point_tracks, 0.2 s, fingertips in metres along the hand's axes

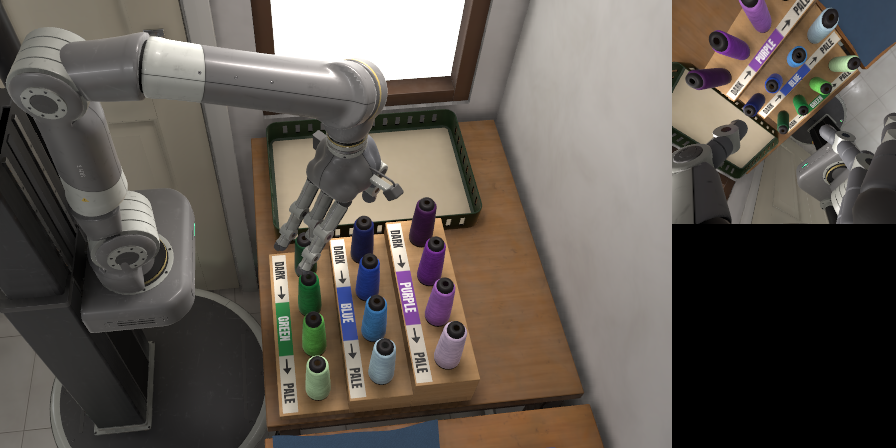R 14 -17 1147, -1 57 82, -69 59 -42, 99, tips 0 -62 176, 30 125 157, 0 61 178, -30 116 164. Base. Camera 1243, 1 -57 -82
0: (345.1, 167.2, 1.048)
1: (367.6, 192.4, 1.172)
2: (318.5, 234.5, 1.122)
3 thumb: (0.000, -0.062, 0.176)
4 index: (0.030, 0.125, 0.157)
5 middle: (0.000, 0.061, 0.178)
6 ring: (-0.030, 0.116, 0.164)
base: (0.000, 0.000, 0.000)

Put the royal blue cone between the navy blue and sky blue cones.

done
